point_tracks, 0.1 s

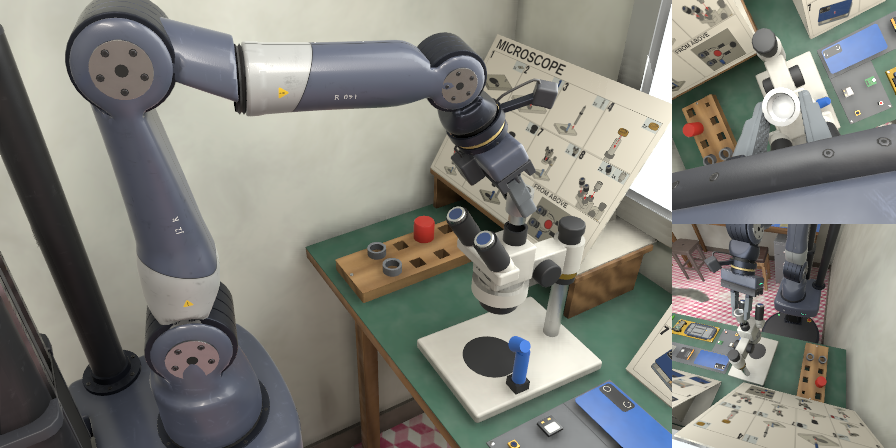R 241 -34 803, 53 60 60, 28 54 -79, 33. Base. Camera 766, -6 -82 -57
0: (481.9, 135.2, 0.731)
1: (506.4, 187.6, 0.824)
2: (527.1, 207.8, 0.783)
base: (0.000, 0.000, 0.000)

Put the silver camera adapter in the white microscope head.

0: (482.0, 136.5, 0.733)
1: (512.7, 194.8, 0.813)
2: (520.6, 202.4, 0.797)
